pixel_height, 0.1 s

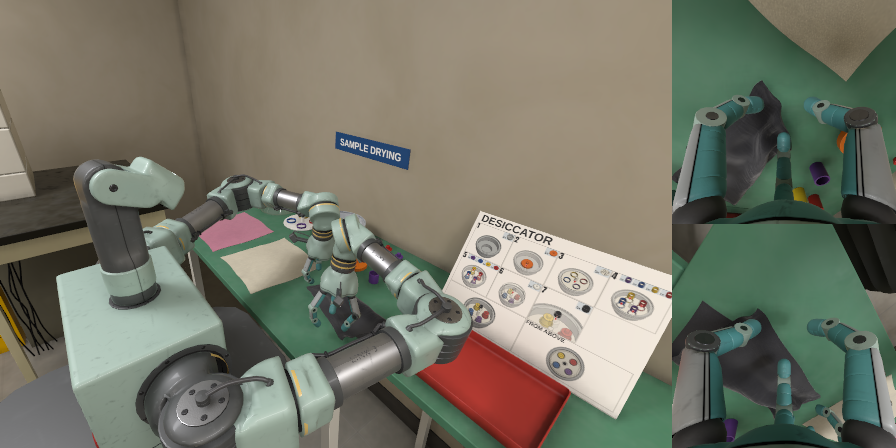R 7 576 639, -14 99 -7, -83 -8 55, 60, tips 0 -38 146, 33 19 147, -33 19 147. L -29 575 830, -3 99 16, -21 -16 96, 53, tips 0 34 146, 30 -17 147, -29 -17 147. Base. Camera 616, 1 44 90, 100 -3 0

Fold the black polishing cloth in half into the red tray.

R331321027500500500499t500499500i500500500m500500500 L320276029500500500499t500500500i500500500m500500500 B500500500
